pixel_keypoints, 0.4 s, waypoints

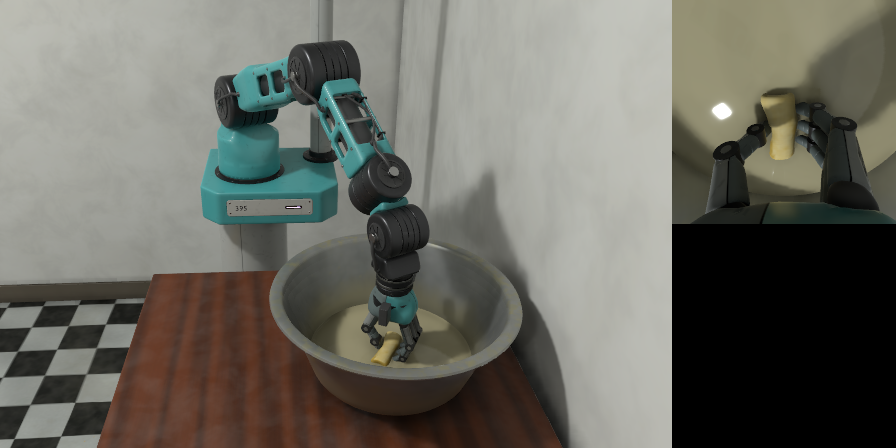R 91 210 1048, -1 88 48, 92 19 -33, 20, tips 0 -18 122, 19 17 123, 0 17 123, -19 16 123. Camera 709, 2 -88 -47

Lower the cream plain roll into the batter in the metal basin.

R557597501546682499560687503t500502499i500498500m500498499r500499499
